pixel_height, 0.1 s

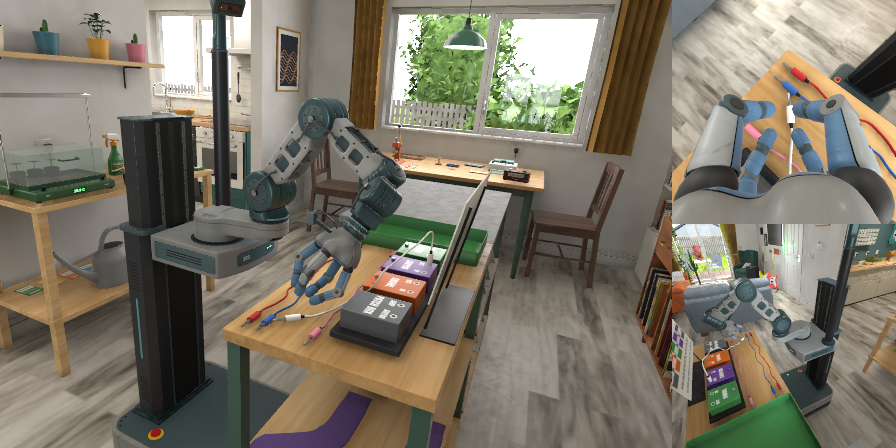R -40 436 873, -58 79 -20, 35 46 81, 38, tips 0 -28 158, 29 0 158, 0 28 157, -28 0 157. Base. Camera 517, 2 31 95, 100 -6 0

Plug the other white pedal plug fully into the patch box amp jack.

R303289079500499502499t500502500i498500500m500498500r502500499 B500500500
